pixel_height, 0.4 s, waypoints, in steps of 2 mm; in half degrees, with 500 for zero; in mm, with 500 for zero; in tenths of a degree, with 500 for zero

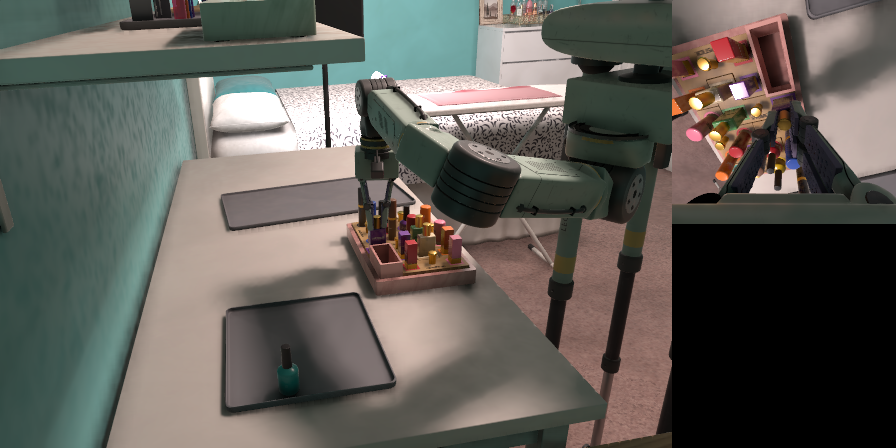R 66 435 1037, 0 100 0, -100 0 6, 14. Base. Camera 1344, -2 39 92, 100 4 0

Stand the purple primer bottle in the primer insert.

R376221450500500500494 B500500500
